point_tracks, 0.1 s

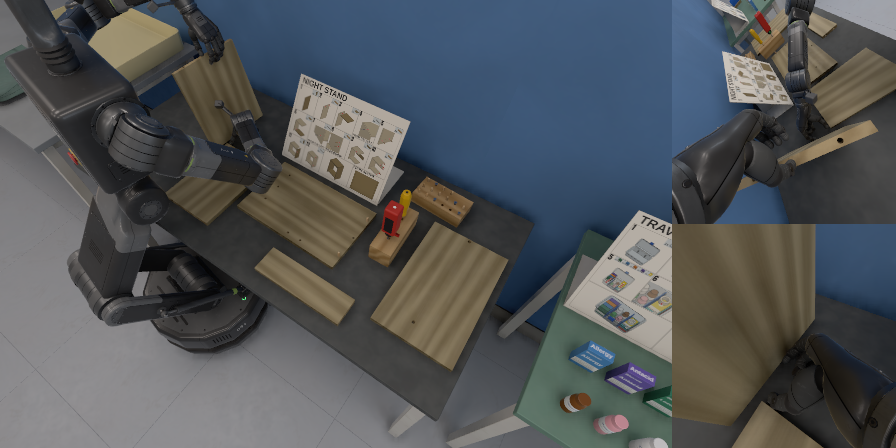R -384 -338 1481, -53 41 74, 36 -68 63, 33, tips 15 14 124, 15 80 125, 6 44 74, -10 40 66, -22 39 60. L -435 -562 1282, -12 48 87, -81 -55 19, 32, tips 15 -27 123, 21 -74 125, 4 -74 125, -12 -75 122, -27 -77 109. Base. Camera 1050, 0 -56 -83
0: (246.8, 116.4, 1.392)
1: (232.0, 139.3, 1.464)
2: (239.3, 131.9, 1.498)
3: (0.015, 0.014, 0.124)
4: (0.015, 0.080, 0.125)
5: (0.006, 0.044, 0.074)
6: (-0.010, 0.040, 0.066)
7: (-0.022, 0.039, 0.060)
10: (198.2, 21.5, 1.178)
11: (199.1, 51.4, 1.287)
12: (210.8, 58.8, 1.277)
13: (0.015, -0.027, 0.123)
14: (0.021, -0.074, 0.125)
15: (0.004, -0.074, 0.125)
16: (-0.012, -0.075, 0.122)
17: (-0.027, -0.077, 0.109)
base: (0.000, 0.000, 0.000)

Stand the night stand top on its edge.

0: (245.7, 115.4, 1.388)
1: (231.0, 137.9, 1.462)
2: (237.6, 130.9, 1.492)
3: (0.015, 0.013, 0.124)
4: (0.018, 0.072, 0.125)
5: (0.006, 0.043, 0.074)
6: (-0.010, 0.041, 0.066)
7: (-0.021, 0.039, 0.059)
10: (199.9, 24.6, 1.182)
11: (202.5, 55.6, 1.290)
12: (211.0, 60.9, 1.282)
13: (0.019, -0.040, 0.121)
14: (0.021, -0.075, 0.126)
